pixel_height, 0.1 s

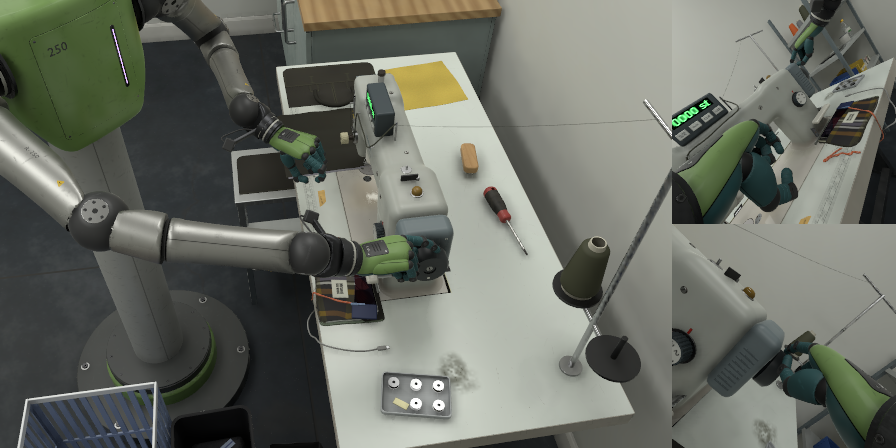R 139 939 732, 49 87 5, 83 -48 28, 0, tips 33 78 94, 29 114 119, 6 40 64, -10 37 59, -22 37 55. L -40 1019 1050, 44 86 -26, -73 51 46, 12, tips 18 -28 107, 18 -66 108, 6 -44 74, -10 -40 66, -22 -39 59. Camera 1127, 1 74 67, 100 -1 0

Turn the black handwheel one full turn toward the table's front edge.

R402276183501500487500t500500500i500495502m500500499r500500500l500500500 Lt500501501m500500499r500500500l500500500
